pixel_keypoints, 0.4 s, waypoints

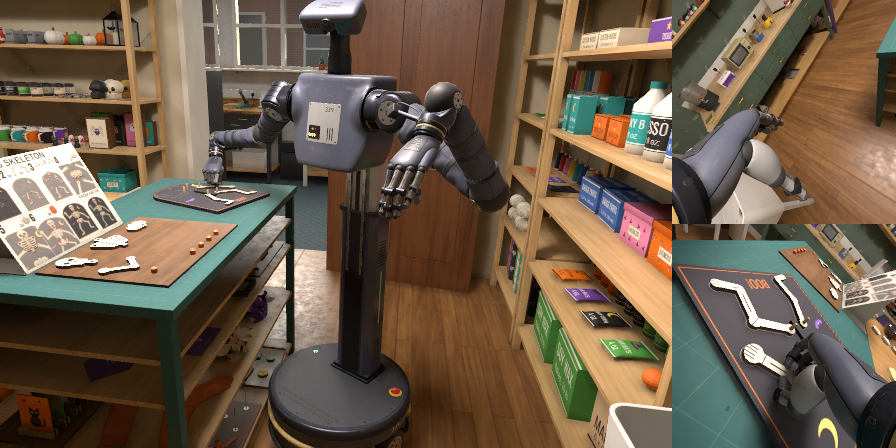R -502 -149 2020, 0 95 30, -2 30 -95, 5, tips 18 33 106, 18 60 108, 7 45 63, -10 43 56, -22 42 51. L 129 -38 932, -2 95 32, 64 -23 74, 96, tips 15 12 123, 21 -106 124, 4 -106 125, -13 -107 122, -28 -104 102. Base. Camera 1382, 3 -95 -32

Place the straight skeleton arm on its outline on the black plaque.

R380402498383442501380445495t500493500i500507500m500500502r500500501l501499502 L569379500 B500500500
